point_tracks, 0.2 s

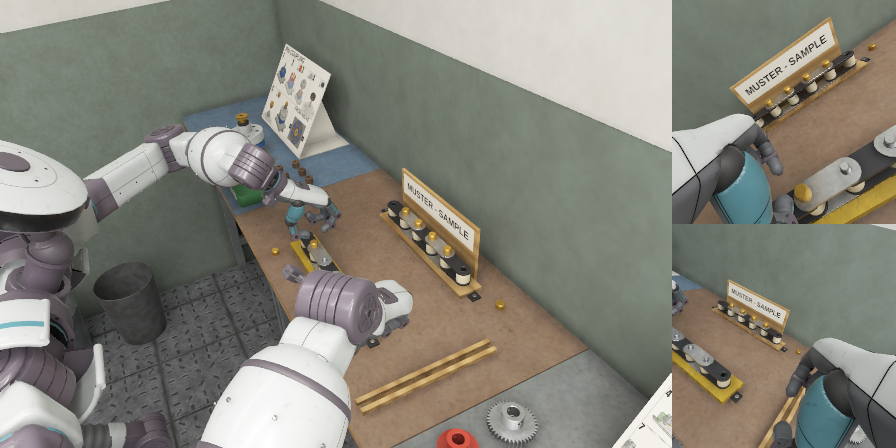R 64 189 878, -6 68 73, 77 -44 46, 21, tips 24 29 134, 25 87 135, 9 54 93. L -51 26 1297, 10 80 59, -90 32 -29, 15, tips 24 -33 134, 26 -83 135, 8 -54 92. Base. Camera 1693, -10 -81 -58
0: (382.1, 294.0, 0.790)
1: (364.1, 341.4, 0.869)
2: (381.9, 328.5, 0.888)
3: (0.024, 0.029, 0.134)
4: (0.025, 0.087, 0.135)
5: (0.009, 0.054, 0.093)
10: (308.3, 193.0, 1.227)
11: (307.9, 235.6, 1.292)
12: (320.8, 231.0, 1.302)
13: (0.024, -0.033, 0.134)
14: (0.026, -0.083, 0.135)
15: (0.008, -0.054, 0.092)
base: (0.000, 0.000, 0.000)

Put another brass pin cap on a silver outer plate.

0: (381.9, 293.6, 0.791)
1: (364.1, 341.0, 0.870)
2: (381.7, 328.3, 0.888)
3: (0.024, 0.030, 0.134)
10: (313.0, 183.4, 1.268)
11: (312.5, 225.2, 1.333)
12: (325.0, 220.9, 1.343)
13: (0.024, -0.033, 0.133)
14: (0.026, -0.084, 0.135)
